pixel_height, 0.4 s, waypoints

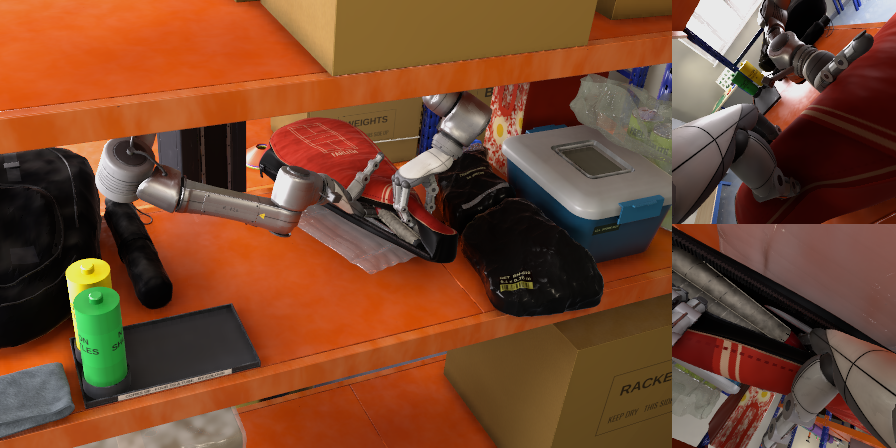R 159 932 1586, 80 -30 53, 25 96 16, 104, tips 8 -14 132, 23 112 129, 6 105 135, -12 105 127. L 201 925 1441, 4 98 -17, 93 3 38, 26, tips 13 -14 134, 26 -60 137, 6 -54 137, -12 -60 132. Base. Camera 1064, 3 55 83, 100 -5 0

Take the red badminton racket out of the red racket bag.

R385181131501500499496t500500500i502486505m500500500r500500503 L410214140499501501488t501489499i498507498m500505497r500501499 B500500500
